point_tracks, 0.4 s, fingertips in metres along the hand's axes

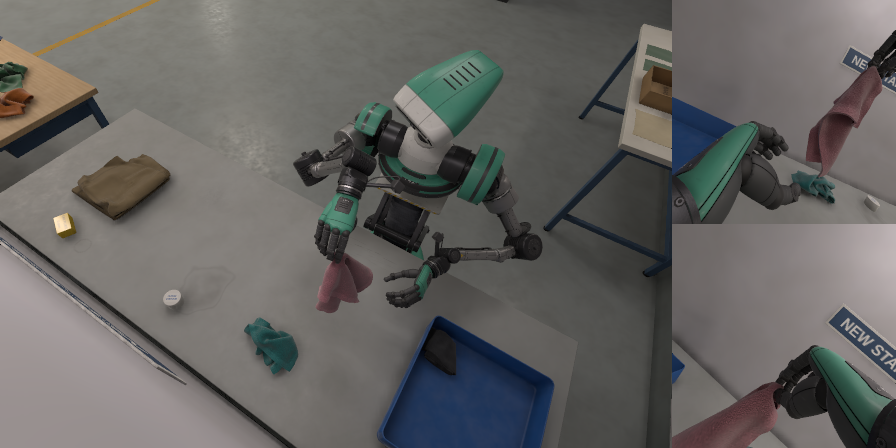R 3 71 792, -20 86 47, -25 42 -87, 0, tips 16 42 123, 21 57 126, 4 55 125, -13 50 122, -27 51 109. L 160 189 1026, -97 20 16, 1 -60 80, 50, tips 15 -15 124, 21 -79 125, 4 -80 125, -12 -81 122, -27 -83 109. Base. Camera 1161, 5 -57 -82
0: (347.6, 208.2, 0.736)
1: (337.4, 251.8, 0.801)
2: (335.3, 256.1, 0.784)
3 thumb: (0.016, 0.042, 0.123)
4 index: (0.021, 0.057, 0.126)
5 middle: (0.004, 0.055, 0.125)
6 ring: (-0.013, 0.050, 0.122)
7 little: (-0.027, 0.051, 0.109)
10: (429.1, 279.4, 1.007)
11: (387.3, 277.7, 1.054)
12: (389.9, 295.1, 0.998)
13 thumb: (0.015, -0.015, 0.124)
14 index: (0.021, -0.079, 0.125)
15 middle: (0.004, -0.080, 0.125)
16 ring: (-0.012, -0.081, 0.122)
17 little: (-0.027, -0.083, 0.109)
base: (0.000, 0.000, 0.000)

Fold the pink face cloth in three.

0: (347.6, 208.1, 0.736)
1: (337.4, 251.8, 0.801)
2: (335.3, 256.1, 0.783)
3 thumb: (0.017, 0.053, 0.119)
4 index: (0.020, 0.045, 0.122)
5 middle: (0.005, 0.052, 0.123)
6 ring: (-0.013, 0.049, 0.122)
10: (414.0, 280.4, 1.045)
11: (372.9, 278.9, 1.070)
12: (378.0, 297.7, 1.020)
13 thumb: (0.015, -0.014, 0.124)
14 index: (0.021, -0.078, 0.125)
15 middle: (0.004, -0.079, 0.125)
16 ring: (-0.012, -0.079, 0.122)
17 little: (-0.027, -0.080, 0.109)
